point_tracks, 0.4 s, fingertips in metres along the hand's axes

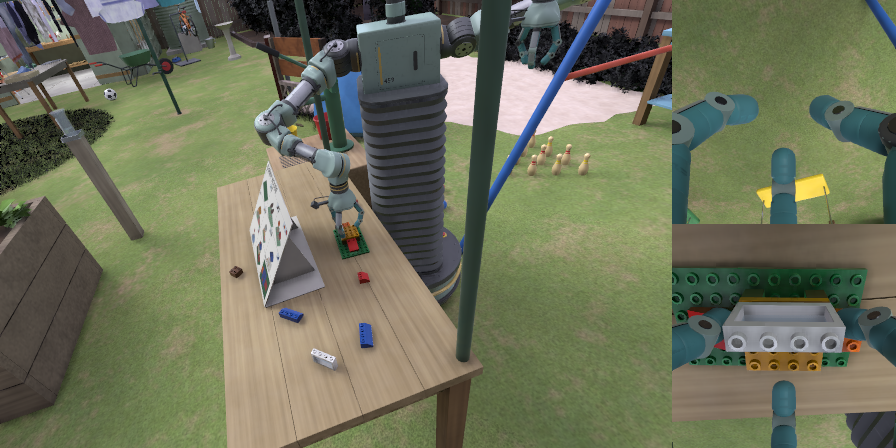R 36 7 1220, 16 79 59, 31 -61 73, 66, tips 0 -44 147, 38 22 147, -31 18 146. L 573 -473 1021, 16 78 60, -44 -49 75, 40, tips 0 28 147, 24 -14 147, -24 -14 147. Base. Camera 802, -16 -78 -60
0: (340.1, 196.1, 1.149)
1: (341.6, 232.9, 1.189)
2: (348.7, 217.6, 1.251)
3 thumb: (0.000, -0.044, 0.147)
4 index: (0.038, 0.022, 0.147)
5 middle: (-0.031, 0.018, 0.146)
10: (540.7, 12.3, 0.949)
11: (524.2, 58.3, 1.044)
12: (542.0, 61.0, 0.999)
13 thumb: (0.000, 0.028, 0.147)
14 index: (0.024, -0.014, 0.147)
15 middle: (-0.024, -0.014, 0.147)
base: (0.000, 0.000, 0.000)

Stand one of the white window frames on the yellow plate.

0: (340.0, 196.5, 1.149)
1: (341.3, 234.0, 1.186)
2: (349.1, 217.1, 1.255)
3 thumb: (0.000, -0.048, 0.147)
4 index: (0.042, 0.025, 0.147)
5 middle: (-0.035, 0.020, 0.146)
10: (540.6, 12.3, 0.949)
11: (524.2, 58.3, 1.044)
12: (542.0, 61.1, 0.999)
14 index: (0.025, -0.014, 0.148)
